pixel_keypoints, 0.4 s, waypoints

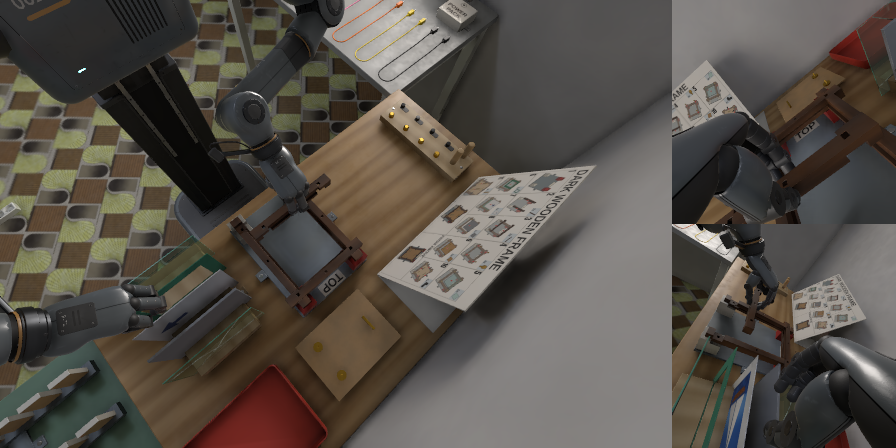R -329 142 531, -3 33 94, 92 -35 15, 31, tips 17 23 123, 26 70 125, 6 70 124, -13 40 67. L -105 -46 737, 3 41 91, -67 -67 33, 12, tips 16 -32 124, 25 -61 125, 6 -61 125, -13 -42 57. Base. Camera 805, 4 -34 -94

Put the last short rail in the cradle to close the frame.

R251617497287634499315618498t500500500i500501500m500499500r500500500 L413424529424460523429468529t503473489i499514495m500513494r500501500 B500500500
